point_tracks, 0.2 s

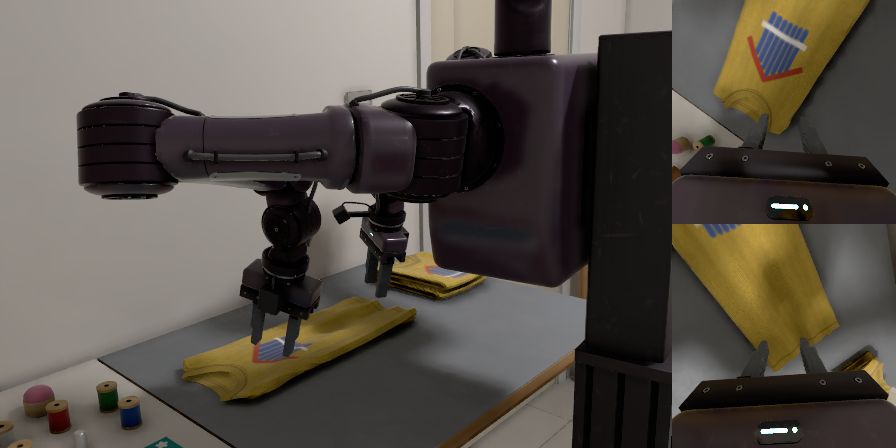R 76 114 1236, -11 91 40, -32 -41 85, 44. L -98 181 1006, -17 89 43, 92 30 -26, 44. Base. Camera 494, -5 -97 -24
0: (383.7, 225.4, 1.188)
1: (381.5, 291.3, 1.209)
2: (368.7, 274.6, 1.264)
10: (282.3, 273.7, 0.955)
11: (290.5, 347.2, 0.998)
12: (253.5, 333.0, 1.014)
base: (0.000, 0.000, 0.000)

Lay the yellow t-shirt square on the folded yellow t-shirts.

0: (371.0, 224.8, 1.189)
1: (369.5, 291.5, 1.205)
2: (360.5, 275.1, 1.264)
10: (285.9, 268.3, 0.969)
11: (297.8, 340.8, 1.012)
12: (257.9, 330.4, 1.023)
